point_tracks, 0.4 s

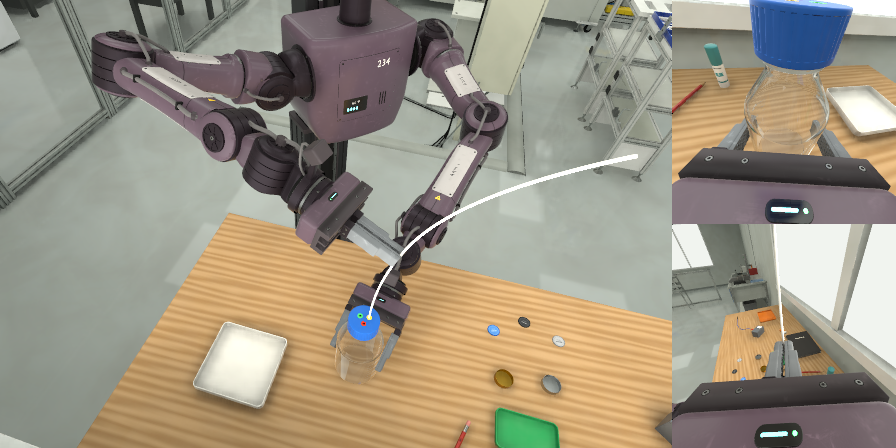R 75 39 541, 80 59 -14, -54 61 -58, 2. L 41 243 765, -46 86 -23, -87 -39 31, 84. Camera 787, 4 -67 -74
0: (319.8, 200.3, 0.557)
1: (394.9, 247.0, 0.547)
2: (387.1, 257.8, 0.534)
10: (384.0, 294.6, 0.792)
11: (332.5, 338.7, 0.781)
12: (381.4, 365.3, 0.749)

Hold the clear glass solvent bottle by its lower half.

0: (313.6, 219.8, 0.592)
1: (385.8, 261.5, 0.578)
2: (377.5, 273.1, 0.564)
10: (383.9, 294.8, 0.792)
11: (338.0, 341.8, 0.777)
12: (375.5, 362.2, 0.752)
